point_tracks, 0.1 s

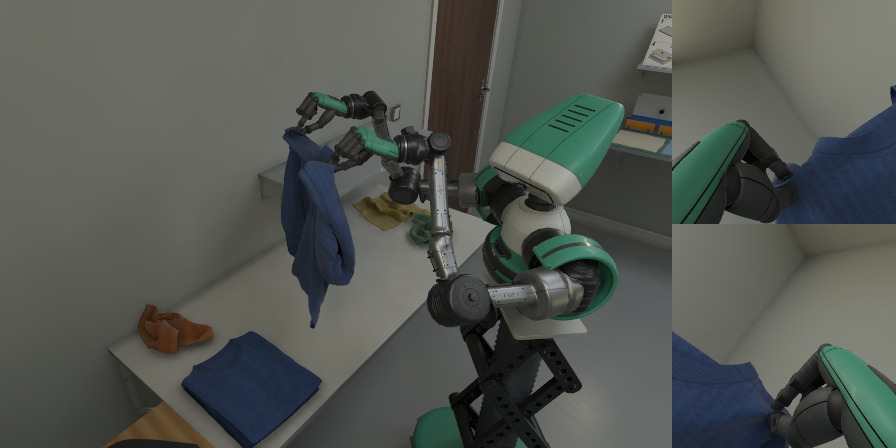R -97 -248 1217, -76 65 5, -54 -58 -60, 0, tips 14 31 124, 18 44 123, 6 45 63, -10 43 56, -22 42 51. L -6 -132 1027, -81 55 21, 57 65 50, 0, tips 13 -34 124, 17 -50 125, 6 -45 63, -10 -43 56, -22 -42 51. Base. Camera 1170, -2 -85 -53
0: (332.7, 94.6, 1.211)
1: (299.5, 128.6, 1.223)
2: (294.9, 123.1, 1.211)
3: (0.014, 0.031, 0.124)
4: (0.018, 0.044, 0.123)
5: (0.006, 0.045, 0.063)
6: (-0.010, 0.043, 0.056)
7: (-0.022, 0.042, 0.051)
10: (378.4, 128.8, 1.002)
11: (335.0, 165.1, 1.032)
12: (329.7, 158.5, 1.022)
13: (0.013, -0.034, 0.124)
14: (0.017, -0.050, 0.125)
15: (0.006, -0.045, 0.063)
16: (-0.010, -0.043, 0.056)
17: (-0.022, -0.042, 0.051)
base: (0.000, 0.000, 0.000)

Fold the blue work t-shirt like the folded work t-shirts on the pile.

0: (332.3, 94.7, 1.212)
1: (299.1, 128.7, 1.224)
2: (294.5, 123.2, 1.212)
3: (0.017, 0.053, 0.117)
4: (0.021, 0.027, 0.115)
6: (-0.011, 0.042, 0.056)
10: (377.9, 128.8, 1.002)
11: (334.6, 165.1, 1.032)
12: (329.2, 158.4, 1.022)
13: (0.017, -0.056, 0.117)
14: (0.021, -0.030, 0.116)
15: (0.006, -0.044, 0.063)
17: (-0.021, -0.041, 0.052)
base: (-0.024, -0.034, 0.054)
